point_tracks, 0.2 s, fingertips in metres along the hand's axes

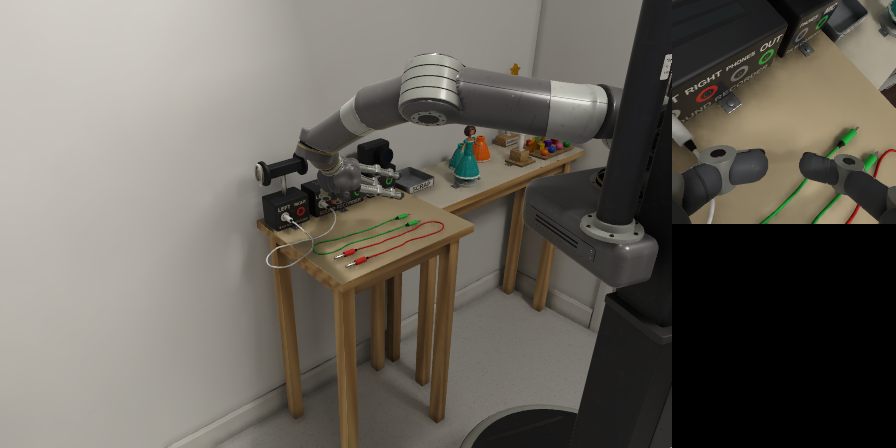R 55 -74 1449, 36 39 85, 93 -19 -31, 24, tips 0 -25 158, 30 125 157, 0 22 160, -30 125 157. Camera 703, -4 -88 -47
0: (339.4, 175.8, 1.348)
1: (347.3, 197.7, 1.456)
2: (362.3, 194.5, 1.443)
3 thumb: (0.000, -0.025, 0.158)
4 index: (0.030, 0.125, 0.157)
5 middle: (0.000, 0.022, 0.160)
6 ring: (-0.030, 0.125, 0.157)

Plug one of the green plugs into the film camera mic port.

0: (342.3, 174.4, 1.351)
1: (352.7, 196.6, 1.457)
2: (367.3, 194.9, 1.439)
3 thumb: (0.000, -0.025, 0.157)
5 middle: (0.000, 0.023, 0.159)
6 ring: (-0.030, 0.126, 0.156)
